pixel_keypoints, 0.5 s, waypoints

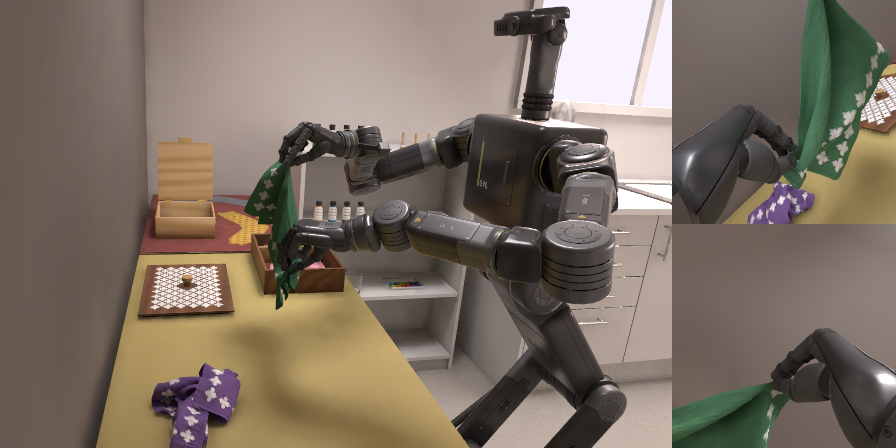R -101 -136 1153, -71 64 -30, -45 -74 -50, 0, tips 13 40 125, 23 49 125, 6 51 126, -10 43 56, -22 42 51. L -88 78 1039, -58 73 36, 79 61 4, 0, tips 15 -36 125, 25 -51 126, 8 -52 126, -10 -43 56, -22 -42 51. Base. Camera 587, 7 -96 -28

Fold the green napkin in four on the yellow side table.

R505339487461368461460354462t504521492i498491496m499490495r499499500l500500500 L496481514455539520449528521t502479492i497510496m498510495r500500500l501501501 B500500500
